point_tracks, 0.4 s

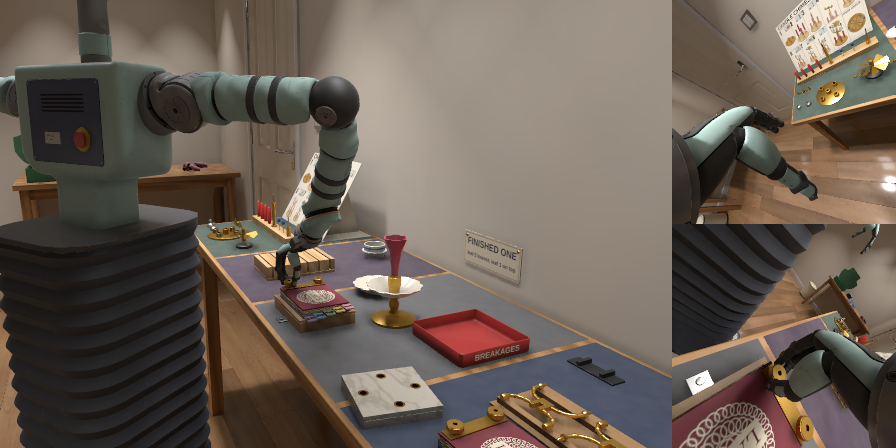R -110 133 1274, 0 97 23, -72 -16 68, 17, tips 13 23 104, 19 53 105, 4 52 105. L -681 -215 1722, 0 97 22, -49 20 -85, 81, tips 13 10 103, 18 -89 104, 3 -90 105. Base. Camera 1289, 0 -97 -23
0: (287.1, 230.3, 1.246)
1: (293.2, 281.8, 1.261)
2: (282.8, 278.1, 1.286)
3: (0.013, 0.023, 0.104)
4: (0.019, 0.053, 0.105)
5: (0.004, 0.052, 0.105)
10: (116.7, 116.7, 1.696)
11: (106.7, 156.8, 1.680)
12: (132.9, 153.9, 1.765)
13: (0.013, 0.010, 0.103)
14: (0.018, -0.089, 0.104)
15: (0.003, -0.090, 0.105)
base: (0.000, 0.000, 0.000)

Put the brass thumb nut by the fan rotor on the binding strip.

0: (287.3, 230.7, 1.247)
1: (287.6, 281.9, 1.264)
2: (288.8, 278.8, 1.286)
3: (0.015, 0.040, 0.099)
4: (0.017, 0.041, 0.101)
5: (0.004, 0.045, 0.102)
10: (116.7, 116.7, 1.696)
11: (106.7, 156.7, 1.680)
12: (132.9, 153.9, 1.765)
